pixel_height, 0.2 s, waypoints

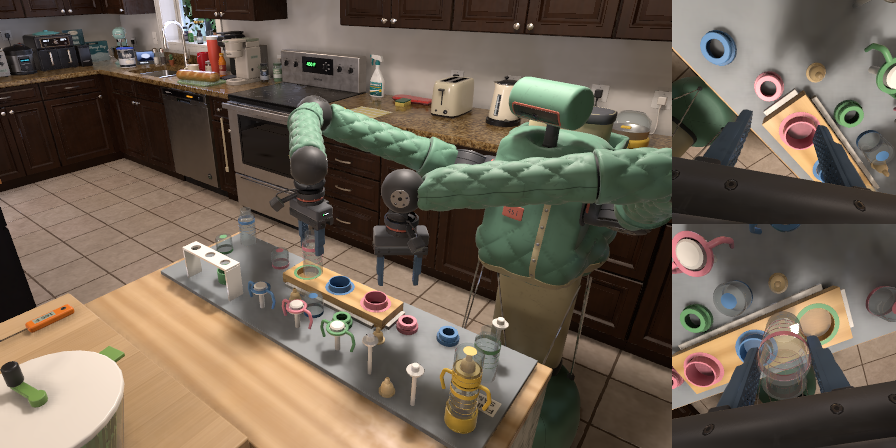R -67 574 1023, 0 100 0, -65 0 76, 48. L 127 578 880, -1 100 0, -100 -1 0, 65. Base. Camera 721, -1 45 89, 100 1 0

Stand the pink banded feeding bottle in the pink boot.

R329249151500500500492 L417285149500500500500 B500500500
